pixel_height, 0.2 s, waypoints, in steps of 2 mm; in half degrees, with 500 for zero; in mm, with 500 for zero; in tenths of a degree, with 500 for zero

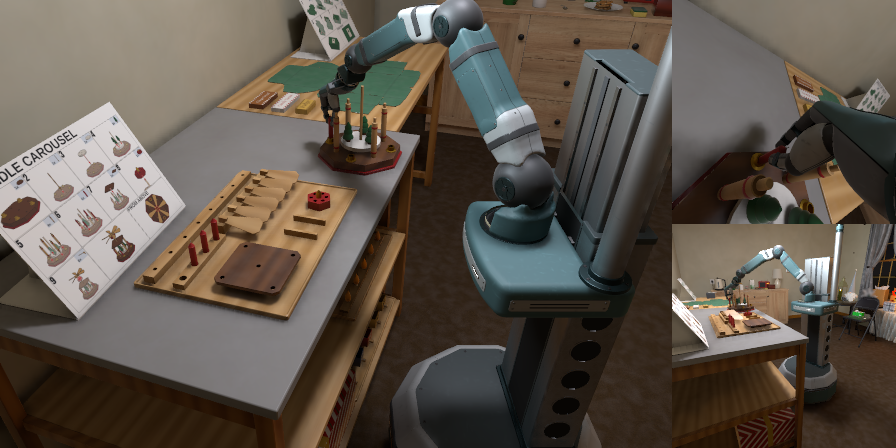R -20 627 1470, -1 100 0, -56 -1 83, 2, tips 15 33 124, 16 56 126, 7 45 63. Base. Camera 1486, 0 56 83, 100 1 0

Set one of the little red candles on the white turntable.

R329121426500500500498t501514495i502487495m500499501 B500500500
